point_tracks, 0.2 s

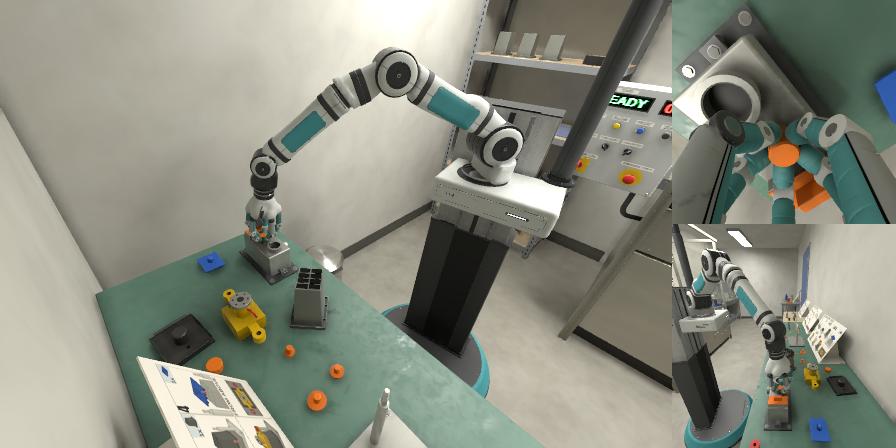R -235 38 983, -15 82 55, -64 -51 58, 19, tips 0 -17 146, 16 -6 146, 10 14 146, -11 14 146, -17 -5 146. Base. Camera 1559, 4 -82 -57
0: (262.8, 203.0, 0.917)
1: (265.3, 238.0, 0.972)
2: (259.2, 231.6, 0.995)
3: (0.000, -0.017, 0.146)
4: (0.016, -0.006, 0.146)
5: (0.010, 0.014, 0.146)
6: (-0.011, 0.014, 0.146)
7: (-0.017, -0.005, 0.146)
base: (0.000, 0.000, 0.000)

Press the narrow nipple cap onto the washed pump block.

0: (262.8, 203.3, 0.917)
1: (265.4, 238.4, 0.971)
2: (259.1, 231.8, 0.995)
3: (0.000, -0.018, 0.146)
4: (0.016, -0.005, 0.147)
5: (0.012, 0.015, 0.146)
